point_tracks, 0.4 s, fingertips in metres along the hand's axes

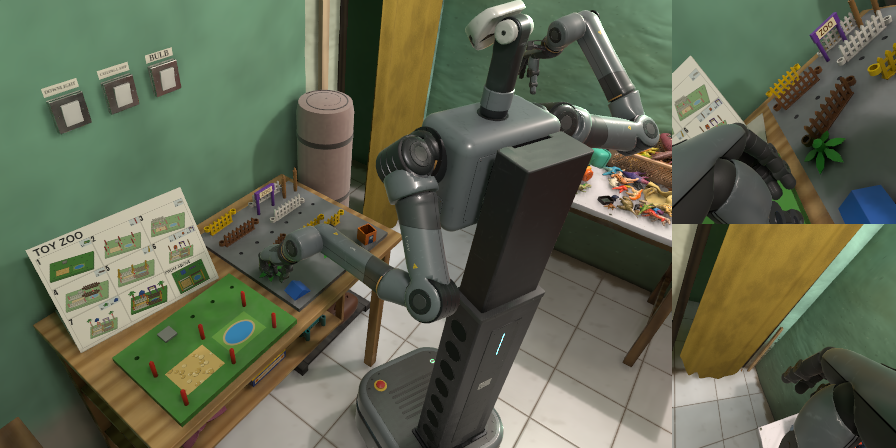R 598 -447 1545, -2 77 64, -9 -64 77, 96, tips 17 -13 122, 29 106 123, 6 107 125, -18 107 121. L -165 142 1382, -8 77 63, 75 47 -48, 20, tips 17 -29 123, 25 -65 124, 6 -65 125, -13 -40 67. Base. Camera 1107, 3 -77 -64
0: (535.6, 42.9, 1.468)
1: (532.0, 89.0, 1.501)
2: (517.9, 73.7, 1.589)
3 thumb: (0.017, -0.013, 0.122)
4 index: (0.029, 0.106, 0.123)
5 middle: (0.006, 0.107, 0.125)
6 ring: (-0.018, 0.107, 0.121)
10: (276.9, 241.6, 1.306)
11: (281.5, 277.1, 1.372)
12: (271.8, 269.8, 1.391)
13 thumb: (0.017, -0.029, 0.123)
14 index: (0.025, -0.065, 0.124)
15 middle: (0.006, -0.065, 0.125)
16 ring: (-0.013, -0.040, 0.067)
base: (0.000, 0.000, 0.000)

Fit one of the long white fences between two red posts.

0: (535.6, 42.9, 1.468)
1: (532.1, 89.0, 1.500)
2: (518.0, 73.7, 1.589)
10: (279.6, 217.7, 1.385)
11: (284.0, 252.4, 1.451)
12: (275.0, 245.8, 1.471)
13 thumb: (0.016, -0.029, 0.123)
16 ring: (-0.013, -0.041, 0.066)
